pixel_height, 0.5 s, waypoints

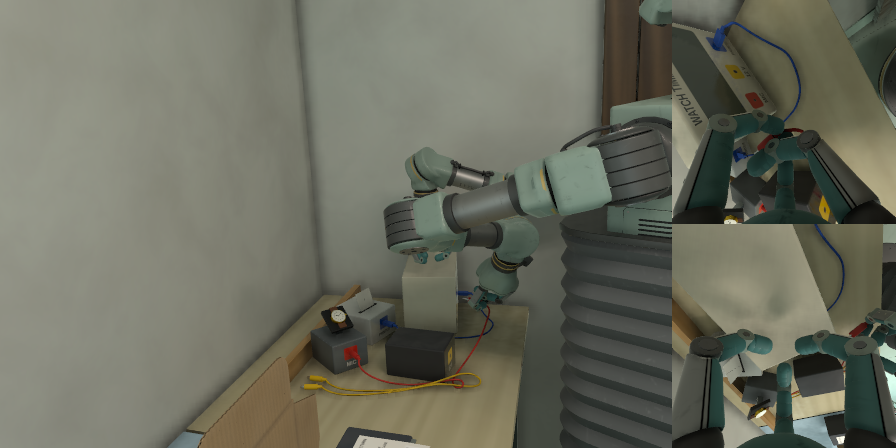R 196 446 1372, 0 100 1, 30 1 -95, 29, tips 0 -23 133, 19 11 133, -20 12 132. L 308 534 1275, -17 84 52, 85 39 -35, 15, tips 0 -28 100, 9 -3 132, -9 -3 131. Base. Camera 625, -2 24 97, 100 8 0

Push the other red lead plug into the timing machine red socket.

R429263171499500500499t500500500i500500500m500500500 L483305087501500500485t500500500i494501497m506500497 B500500500
